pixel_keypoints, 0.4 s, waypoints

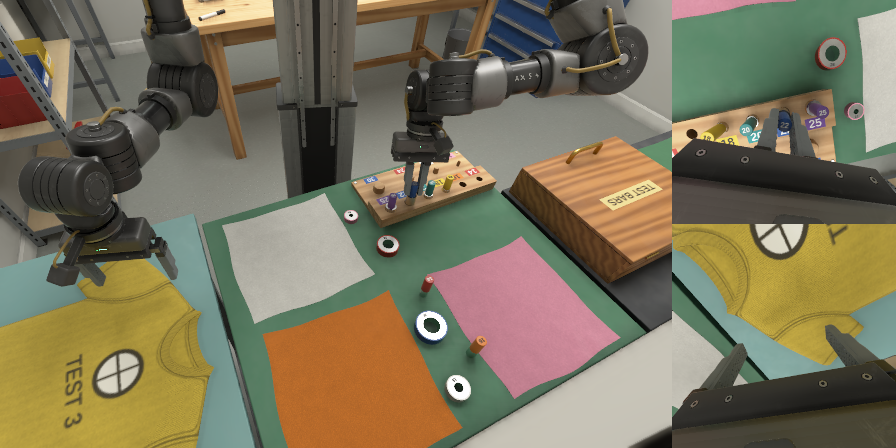R -343 87 606, -2 65 76, -99 8 -10, 110. L 170 -77 773, -3 83 56, -100 -2 -2, 16. Base. Camera 1406, 2 -65 -76

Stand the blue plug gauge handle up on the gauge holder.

L584369505569448504582448504 B500500500
